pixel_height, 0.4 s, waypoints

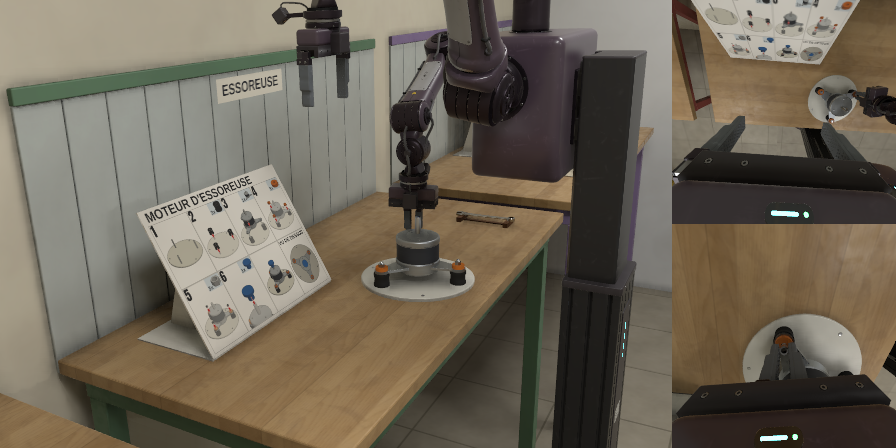R 168 544 1589, 0 100 0, 95 0 -32, 12. L -24 167 1297, 0 100 0, 52 0 85, 110. Base. Camera 619, -1 31 95, 100 3 0

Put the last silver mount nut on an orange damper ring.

R412236068500500500488 L325095452500500500500 B500500500
